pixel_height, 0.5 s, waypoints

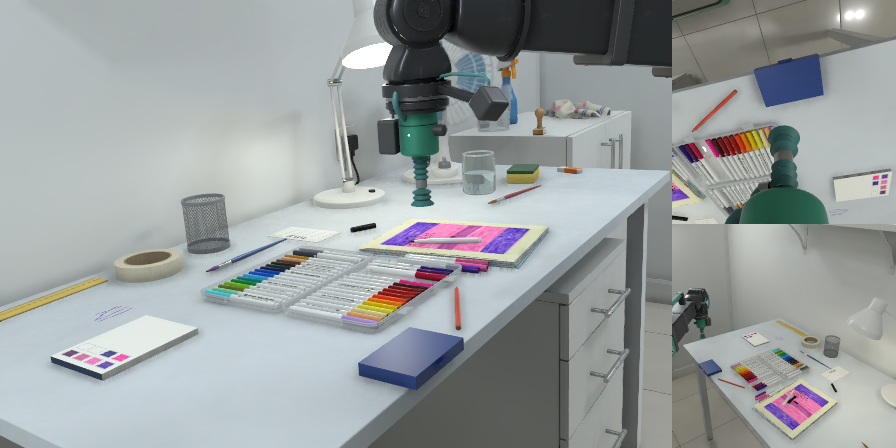R 78 164 710, 0 100 0, -59 0 -81, 40. Camera 346, -2 24 97, 100 8 0

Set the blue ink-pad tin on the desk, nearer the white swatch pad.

R409321049500500500500
